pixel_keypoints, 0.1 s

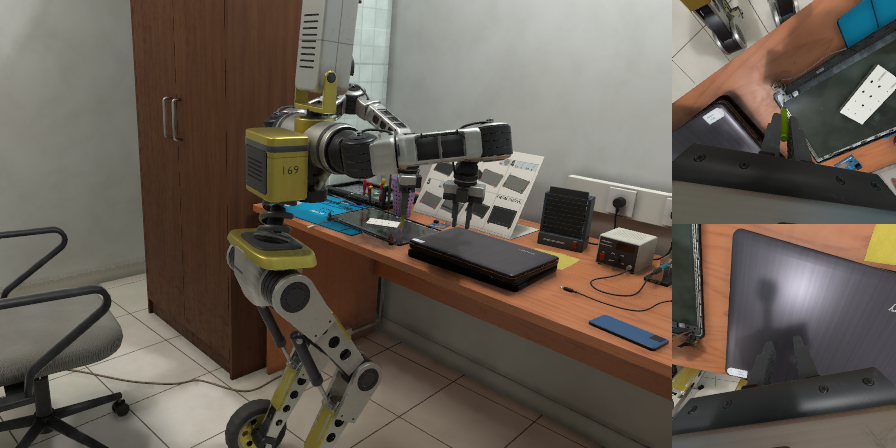R 364 -1 1659, -2 94 34, 93 15 -34, 26. L 207 -42 1755, -6 95 31, 4 -30 95, 10. Base. Camera 1320, 4 -96 -29

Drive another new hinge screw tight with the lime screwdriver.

R627439500 L569422501566477497564479504 B500500500
